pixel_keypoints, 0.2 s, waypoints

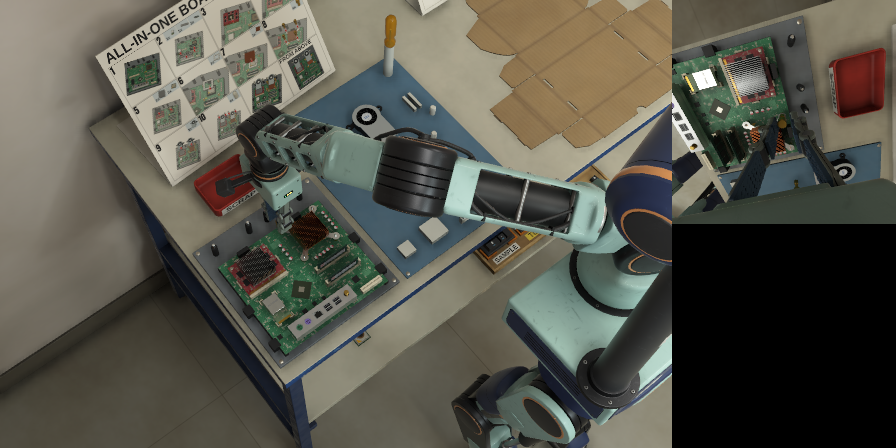R -105 -12 1645, 2 46 89, -62 -69 37, 23. Base. Camera 1521, -2 -47 -88

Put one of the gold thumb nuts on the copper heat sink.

R437439500453495502432481498 B500500500
